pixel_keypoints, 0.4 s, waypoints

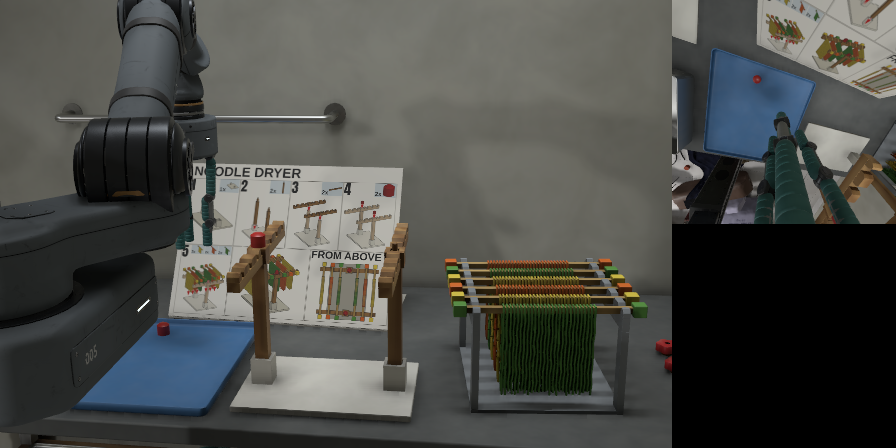R -237 22 1413, 2 97 26, 63 -21 75, 36. Base. Camera 581, -2 -97 -26

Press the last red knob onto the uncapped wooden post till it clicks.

R318460547311567548335555546 B500500500
